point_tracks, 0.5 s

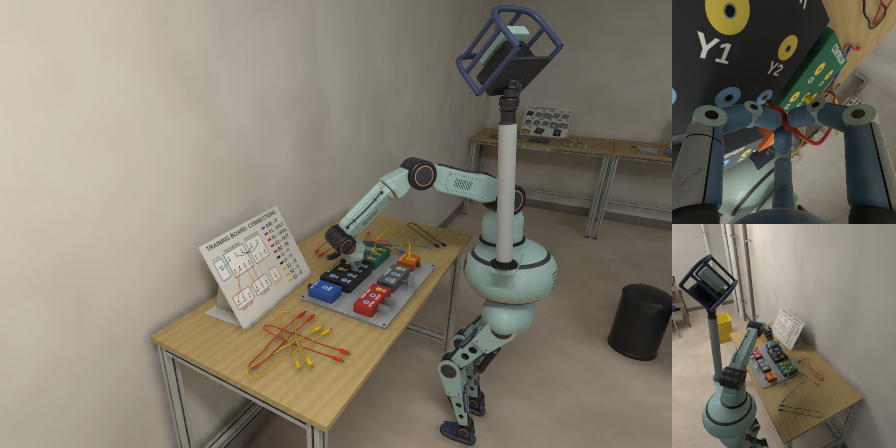R 100 132 1637, 36 33 87, 27 -93 24, 9, tips 0 -11 131, 12 5 132, -12 5 132. Base. Camera 1661, 0 -92 -39
0: (350.6, 248.3, 1.532)
1: (359.7, 260.4, 1.634)
2: (361.6, 253.3, 1.641)
3: (0.000, -0.011, 0.131)
4: (0.012, 0.005, 0.132)
5: (-0.012, 0.005, 0.132)
base: (0.000, 0.000, 0.000)

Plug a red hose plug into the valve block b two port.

0: (350.5, 249.9, 1.534)
1: (359.9, 260.7, 1.637)
2: (361.2, 255.8, 1.642)
3: (0.000, -0.012, 0.132)
4: (-0.001, 0.002, 0.123)
5: (0.001, 0.004, 0.123)
